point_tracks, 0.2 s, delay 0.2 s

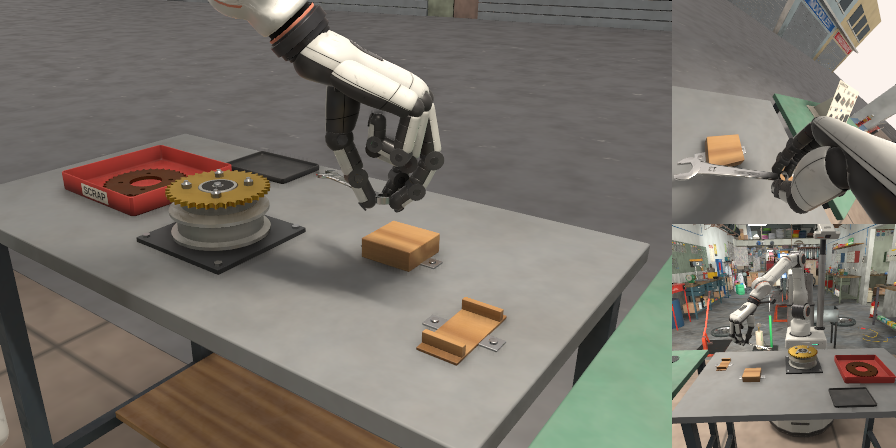R 54 -38 772, 6 92 38, 100 -8 3, 9, tips 21 50 176, 33 77 178, 9 83 178, -15 61 79, -31 60 72. Base. Camera 409, -1 -92 -39
0: (377.3, 87.7, 0.726)
1: (368.8, 191.6, 0.771)
2: (393.4, 189.7, 0.772)
3: (0.021, 0.050, 0.176)
4: (0.033, 0.077, 0.178)
5: (0.009, 0.083, 0.178)
6: (-0.015, 0.061, 0.079)
7: (-0.031, 0.060, 0.072)
base: (0.000, 0.000, 0.000)

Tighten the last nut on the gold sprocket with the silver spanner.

0: (365.7, 81.4, 0.757)
1: (361.4, 181.1, 0.804)
2: (376.7, 178.4, 0.809)
3: (0.026, 0.079, 0.165)
4: (0.030, 0.062, 0.172)
5: (0.008, 0.068, 0.171)
6: (-0.015, 0.061, 0.080)
7: (-0.030, 0.059, 0.073)
